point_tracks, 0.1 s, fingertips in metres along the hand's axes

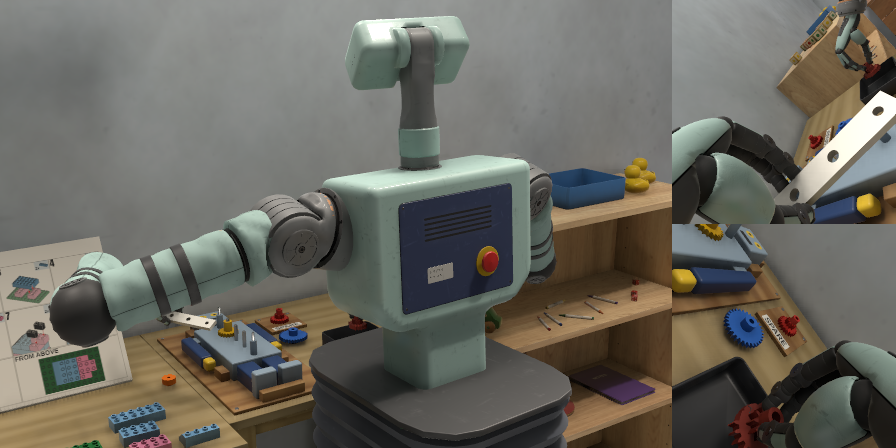R 46 191 1842, -3 95 30, -72 -23 66, 6, tips 12 30 104, 20 48 105, 5 49 104. L -310 170 1627, 22 78 59, -44 62 -65, 17, tips 13 -25 104, 20 -54 105, 6 -54 105. Base. Camera 754, -2 -96 -27
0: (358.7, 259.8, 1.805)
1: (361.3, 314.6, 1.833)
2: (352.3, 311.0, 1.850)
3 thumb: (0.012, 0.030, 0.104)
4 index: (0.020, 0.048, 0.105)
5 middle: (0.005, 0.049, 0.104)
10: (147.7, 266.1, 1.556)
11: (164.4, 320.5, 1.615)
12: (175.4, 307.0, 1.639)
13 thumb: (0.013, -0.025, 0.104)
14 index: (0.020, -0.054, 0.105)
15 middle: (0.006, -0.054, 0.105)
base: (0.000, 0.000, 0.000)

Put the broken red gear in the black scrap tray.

0: (358.9, 264.0, 1.807)
1: (360.4, 318.3, 1.837)
2: (353.5, 315.5, 1.850)
3 thumb: (0.014, 0.044, 0.099)
4 index: (0.018, 0.040, 0.102)
5 middle: (0.005, 0.043, 0.102)
10: (147.9, 266.1, 1.556)
11: (166.8, 317.7, 1.620)
12: (173.4, 309.6, 1.634)
13 thumb: (0.014, -0.043, 0.098)
14 index: (0.019, -0.046, 0.103)
15 middle: (0.005, -0.045, 0.102)
